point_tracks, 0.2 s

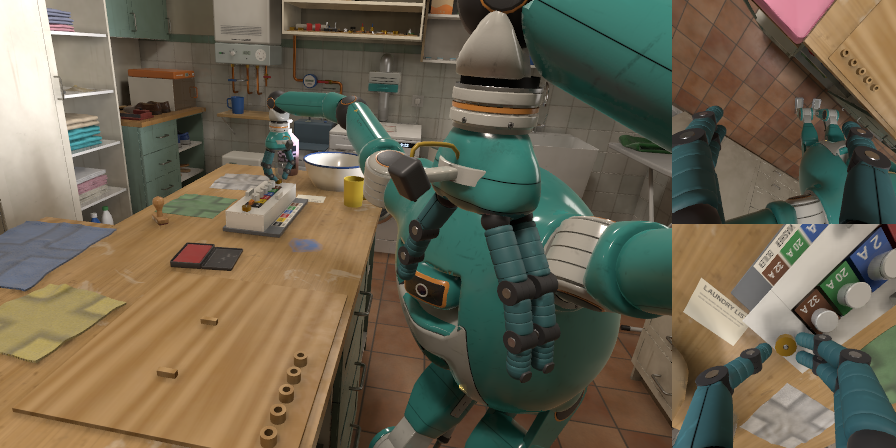R -189 -160 1465, -4 93 36, -79 19 -58, 26, tips 0 -22 146, 12 21 147, -12 21 146. L 104 67 372, -5 93 36, -46 -35 82, 126, tips 0 75 145, 12 -74 147, -12 -74 147. Base. Camera 485, 5 -93 -36
0: (277.6, 138.2, 1.421)
1: (283.7, 173.7, 1.478)
2: (271.7, 175.4, 1.451)
3: (0.000, -0.022, 0.146)
4: (0.012, 0.021, 0.147)
5: (-0.012, 0.021, 0.146)
10: (483.4, 162.5, 0.328)
11: (407.4, 265.5, 0.432)
12: (529.7, 353.6, 0.312)
13: (0.000, 0.075, 0.145)
14: (0.012, -0.074, 0.147)
15: (-0.012, -0.074, 0.147)
base: (0.000, 0.000, 0.000)

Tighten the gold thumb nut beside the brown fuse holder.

0: (277.4, 139.7, 1.423)
1: (281.0, 174.3, 1.487)
2: (274.0, 177.4, 1.447)
4: (0.012, 0.020, 0.147)
5: (-0.012, 0.020, 0.146)
10: (483.0, 162.6, 0.328)
11: (407.2, 265.5, 0.432)
12: (529.4, 353.5, 0.312)
